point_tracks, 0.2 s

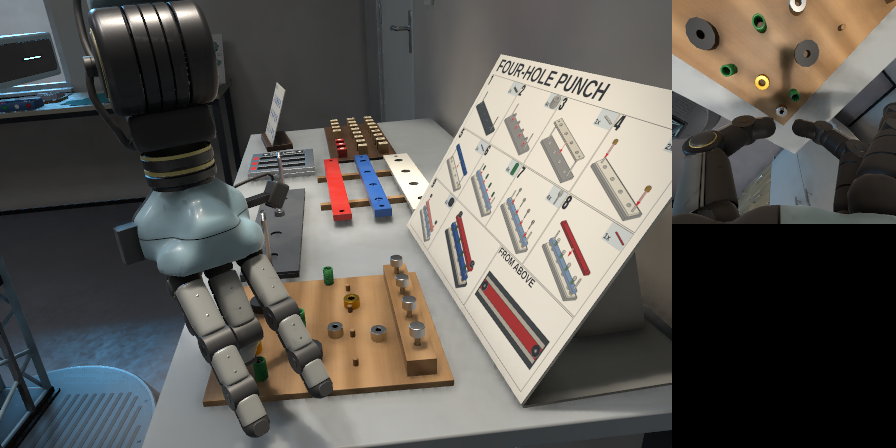R -113 125 507, 11 93 36, 61 22 -76, 20, tips 0 -23 158, 30 125 157, 0 20 160, -30 125 157. Base. Camera 360, -8 -91 -40
0: (195.8, 238.1, 0.463)
1: (212.8, 341.0, 0.522)
2: (230.5, 357.4, 0.491)
3: (0.000, -0.023, 0.158)
4: (0.030, 0.125, 0.157)
5: (0.000, 0.020, 0.160)
6: (-0.030, 0.125, 0.157)
base: (0.000, 0.000, 0.000)

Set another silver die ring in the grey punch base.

0: (196.1, 240.7, 0.464)
1: (213.0, 343.0, 0.523)
2: (230.6, 359.6, 0.492)
